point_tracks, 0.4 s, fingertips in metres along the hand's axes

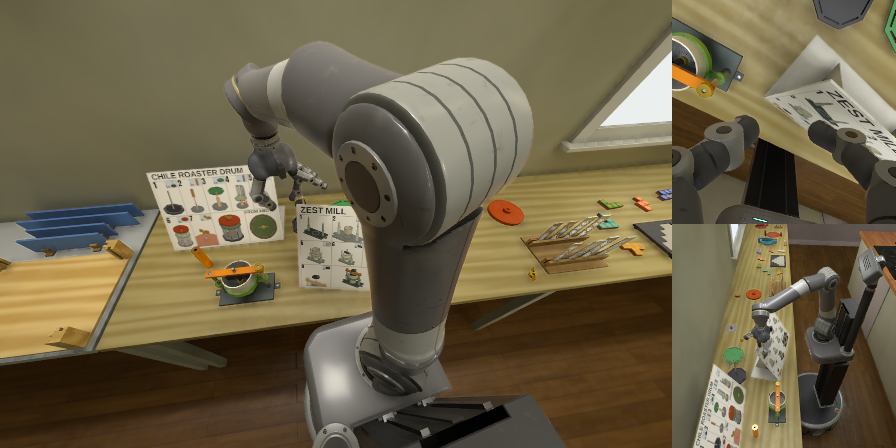R -155 -71 645, 0 62 78, 83 -44 35, 40, tips 0 -33 176, 30 125 157, 0 31 178, -30 125 157. Base. Head -16 52. Camera 826, 0 -62 -78
0: (271.8, 163.7, 0.551)
1: (271.4, 202.5, 0.635)
2: (290.4, 194.2, 0.656)
3 thumb: (0.000, -0.033, 0.176)
4 index: (0.030, 0.125, 0.157)
5 middle: (0.000, 0.031, 0.178)
6 ring: (-0.030, 0.125, 0.157)
base: (0.000, 0.000, 0.000)
head: (-0.282, 0.900)

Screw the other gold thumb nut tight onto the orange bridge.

0: (304.5, 151.8, 0.603)
1: (301.3, 190.1, 0.684)
2: (315.9, 180.8, 0.710)
4 index: (0.030, 0.124, 0.157)
6 ring: (-0.030, 0.124, 0.157)
head: (-0.280, 0.899)
